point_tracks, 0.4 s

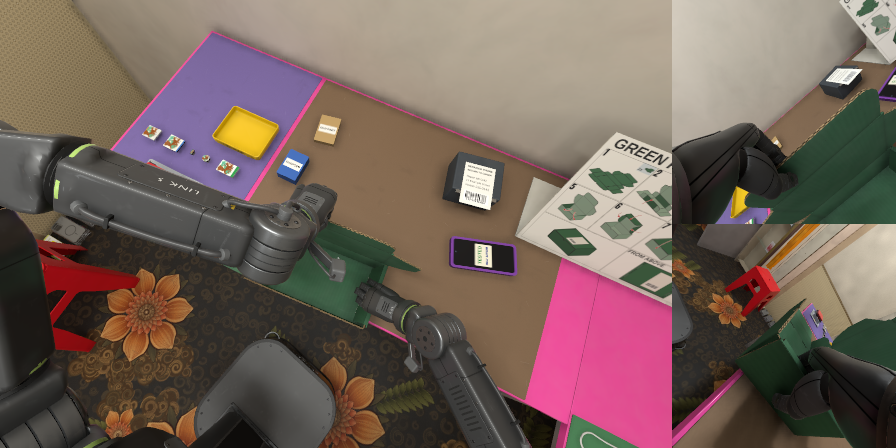R 88 177 705, 3 6 100, -93 -37 5, 17, tips 13 36 103, 18 66 105, 3 66 105, -10 64 102, -23 64 92. L -23 -8 532, -1 29 96, -39 88 -27, 0, tips 13 -31 104, 17 -42 105, 4 -42 104, -10 -42 102, -22 -41 92. Base. Camera 1556, 2 -32 -95
0: (378.9, 311.5, 0.585)
1: (380.5, 302.6, 0.704)
2: (365.6, 296.4, 0.706)
3: (0.013, 0.036, 0.103)
4: (0.018, 0.066, 0.105)
5: (0.003, 0.066, 0.105)
6: (-0.010, 0.064, 0.102)
7: (-0.023, 0.064, 0.092)
10: (319.1, 192.0, 0.417)
11: (319.5, 223.7, 0.529)
12: (324.1, 213.6, 0.534)
13: (0.013, -0.031, 0.104)
14: (0.017, -0.042, 0.105)
15: (0.004, -0.042, 0.104)
16: (-0.010, -0.042, 0.102)
17: (-0.022, -0.041, 0.092)
base: (0.000, 0.000, 0.000)

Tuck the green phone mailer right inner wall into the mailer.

0: (379.9, 311.5, 0.584)
1: (378.0, 301.2, 0.703)
2: (369.9, 297.8, 0.704)
3: (0.016, 0.060, 0.089)
4: (0.017, 0.052, 0.103)
5: (0.003, 0.058, 0.103)
6: (-0.010, 0.060, 0.101)
7: (-0.023, 0.064, 0.091)
10: (319.0, 192.3, 0.419)
11: (319.4, 223.9, 0.531)
12: (324.0, 213.9, 0.536)
13: (0.015, -0.046, 0.098)
14: (0.017, -0.037, 0.103)
15: (0.004, -0.040, 0.103)
16: (-0.010, -0.040, 0.101)
17: (-0.023, -0.040, 0.091)
